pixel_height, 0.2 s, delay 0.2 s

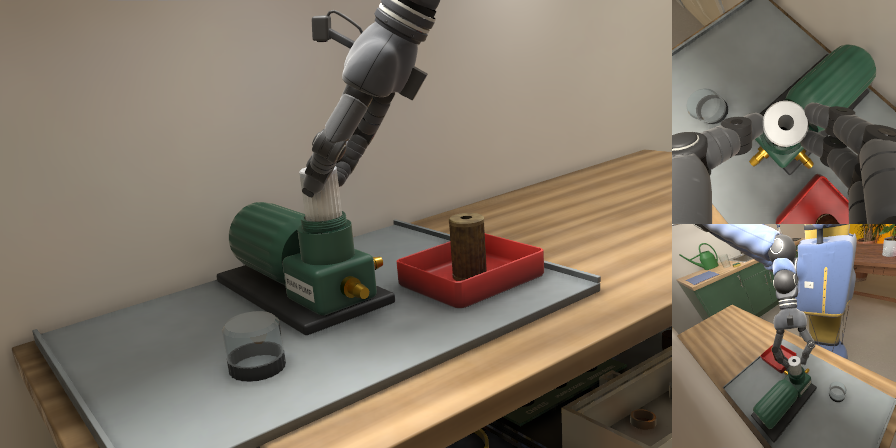R -33 165 784, -54 83 14, 24 -1 97, 35, tips 0 -29 176, 15 29 178, -15 28 178. Base. Camera 350, -3 28 96, 99 11 0

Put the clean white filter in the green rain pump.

R323179175500500500485t500512496i500489497m500491498 B500500500
